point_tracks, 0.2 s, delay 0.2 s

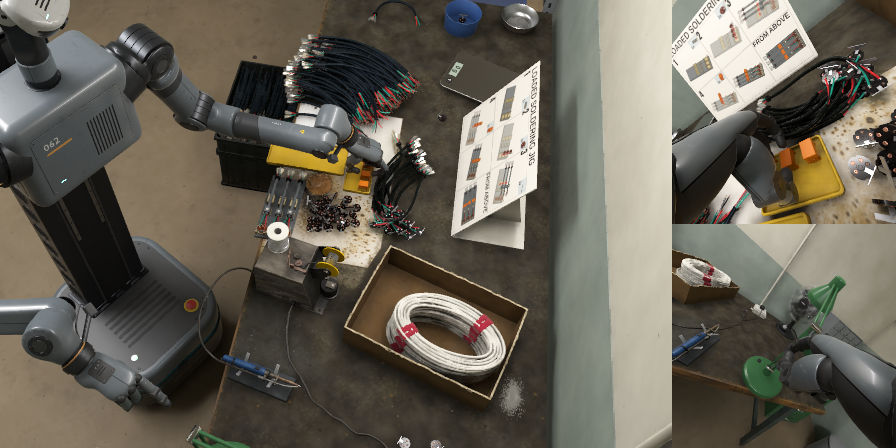R -389 338 1388, 19 63 75, 86 26 -44, 0, tips 35 77 94, 30 110 120, 6 40 64, -13 37 60. L 81 -141 1941, -5 54 84, -100 0 -6, 17, tips 18 -23 108, 26 -69 109, 6 -44 75, -13 -40 66. Base. Camera 2322, 4 -54 -84
0: (110.9, 365.8, 1.298)
1: (133.3, 393.3, 1.393)
2: (140.8, 397.0, 1.384)
3: (0.035, 0.077, 0.094)
4: (0.030, 0.110, 0.120)
5: (0.006, 0.040, 0.064)
6: (-0.013, 0.037, 0.060)
10: (368.6, 144.3, 1.840)
11: (357.8, 171.8, 1.940)
12: (371.1, 171.9, 1.942)
13: (0.018, -0.023, 0.108)
14: (0.026, -0.069, 0.109)
15: (0.006, -0.044, 0.075)
16: (-0.013, -0.040, 0.066)
base: (0.000, 0.000, 0.000)

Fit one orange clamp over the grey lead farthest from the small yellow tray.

0: (111.1, 365.8, 1.298)
1: (133.4, 393.3, 1.393)
2: (140.9, 397.1, 1.384)
3: (0.035, 0.077, 0.095)
5: (0.006, 0.041, 0.065)
10: (368.5, 144.9, 1.841)
11: (357.6, 172.3, 1.941)
12: (371.1, 172.4, 1.944)
14: (0.026, -0.070, 0.109)
16: (-0.013, -0.041, 0.066)
